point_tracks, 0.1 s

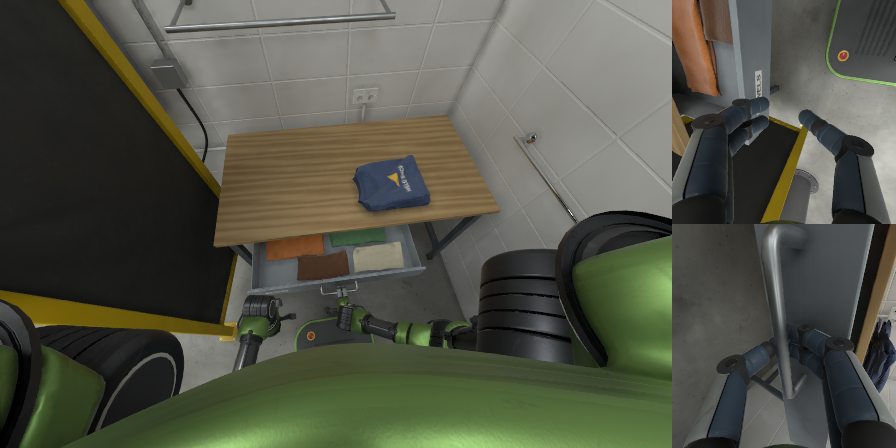R 23 298 1015, -11 -42 90, -8 -90 -43, 0, tips 0 -3 144, 12 4 143, -12 4 143. L -223 339 861, -5 12 99, 12 99 -11, 32, tips 0 25 145, 12 -24 146, -12 -24 146. Base. Head -8 62. Camera 1754, 0 -47 -88
0: (343.8, 309.1, 0.907)
1: (340.2, 290.6, 1.019)
2: (339.9, 287.1, 1.011)
3: (0.000, -0.003, 0.144)
4: (0.012, 0.004, 0.143)
5: (-0.012, 0.004, 0.143)
10: (269.5, 321.0, 0.742)
11: (277.6, 318.1, 0.858)
12: (276.3, 304.1, 0.864)
13: (0.000, 0.025, 0.145)
14: (0.012, -0.024, 0.146)
15: (-0.012, -0.024, 0.146)
base: (0.000, 0.000, 0.000)
head: (-0.138, 1.083)

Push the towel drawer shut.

0: (343.3, 305.5, 0.911)
1: (339.7, 287.4, 1.024)
2: (339.4, 284.0, 1.015)
3: (0.000, 0.012, 0.135)
4: (0.012, -0.002, 0.141)
5: (-0.012, -0.002, 0.141)
10: (269.5, 321.0, 0.742)
11: (277.6, 318.2, 0.858)
12: (276.3, 304.1, 0.864)
13: (0.000, 0.025, 0.146)
14: (0.012, -0.024, 0.147)
